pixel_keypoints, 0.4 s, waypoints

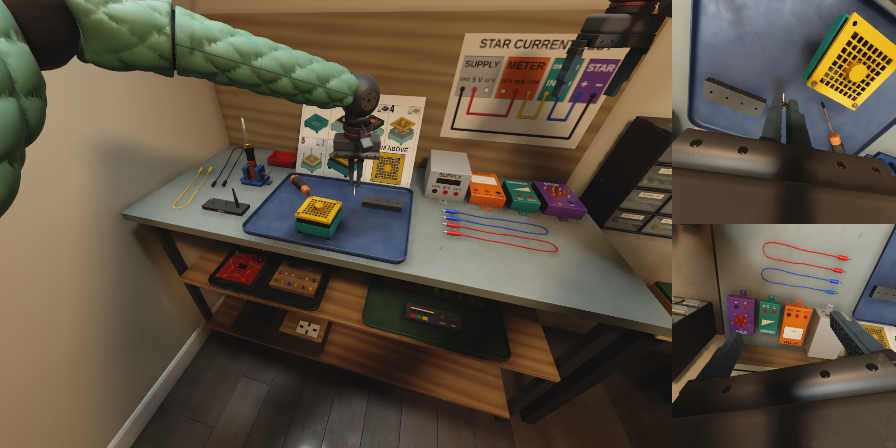R 512 -274 526, 0 78 62, -99 7 -8, 110. L 51 -114 686, 0 78 63, -100 -5 6, 7. Camera 1260, 0 -78 -62

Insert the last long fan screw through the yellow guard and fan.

R788187500 L504374423501446422507442440
